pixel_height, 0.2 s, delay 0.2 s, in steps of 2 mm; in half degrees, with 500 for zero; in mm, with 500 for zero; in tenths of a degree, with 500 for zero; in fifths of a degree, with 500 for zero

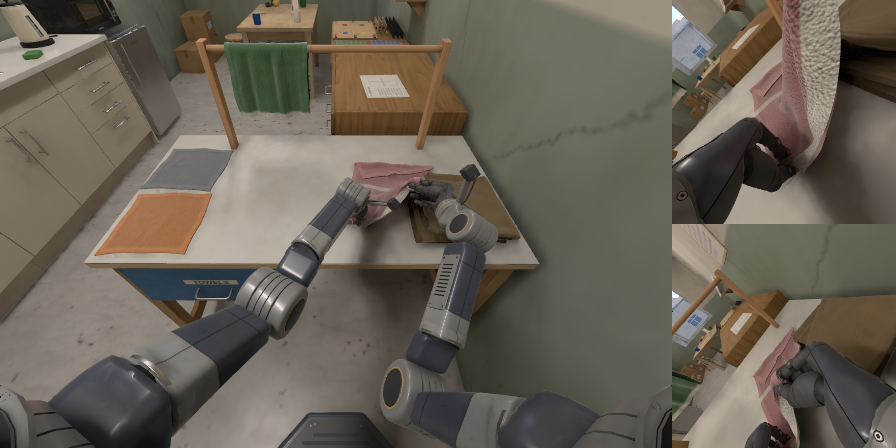R 208 451 540, -64 29 71, 77 24 59, 0, tips 15 42 124, 22 53 126, 3 49 126, -12 47 122, -28 49 109. L 74 619 574, 1 100 2, -18 2 -98, 0, tips 15 -34 124, 21 -49 125, 8 -50 125, -12 -47 121, -28 -49 109. Base. Head 0 48. Camera 1436, 0 74 67, 100 0 0

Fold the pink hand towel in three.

R414185492500500500500t507543473i496474486m503486491r500500500l500500500 L358221404499500500501t506456475i496525486m496511493r500500500l500499500 B500500500 E500500
